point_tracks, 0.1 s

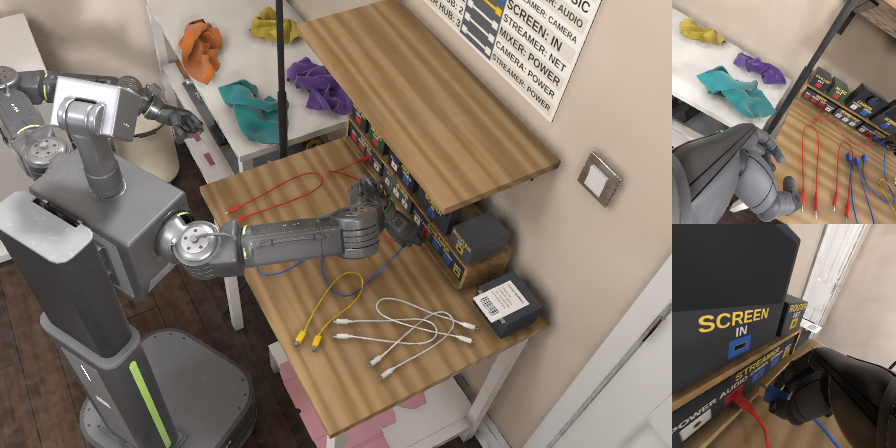R 202 34 1677, 33 39 86, 67 55 -50, 9, tips 13 29 105, 20 51 105, 6 49 106, -8 34 50, -18 34 45. L -369 -229 1703, 59 81 0, -47 34 -81, 10, tips 15 -23 91, 15 -56 92, 6 -36 62, -8 -34 55, -18 -32 50. Base. Camera 1395, 4 -62 -78
0: (401.7, 218.1, 1.573)
1: (408.6, 233.1, 1.684)
2: (416.7, 239.3, 1.670)
3: (0.013, 0.029, 0.105)
4: (0.020, 0.051, 0.105)
5: (0.006, 0.049, 0.106)
6: (-0.008, 0.034, 0.050)
7: (-0.018, 0.034, 0.045)
10: (168.3, 99.7, 1.704)
11: (191.4, 137.6, 1.691)
12: (198.9, 134.9, 1.716)
13: (0.015, -0.023, 0.091)
14: (0.015, -0.056, 0.092)
15: (0.006, -0.036, 0.062)
16: (-0.008, -0.034, 0.055)
17: (-0.018, -0.032, 0.050)
base: (0.000, 0.000, 0.000)

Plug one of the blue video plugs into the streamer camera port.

0: (391.4, 214.0, 1.589)
1: (391.7, 227.0, 1.704)
2: (397.1, 232.0, 1.698)
3: (0.014, 0.037, 0.102)
4: (0.020, 0.048, 0.104)
5: (0.005, 0.046, 0.104)
6: (-0.008, 0.035, 0.050)
10: (168.3, 99.7, 1.704)
11: (191.4, 137.5, 1.691)
12: (198.9, 134.9, 1.716)
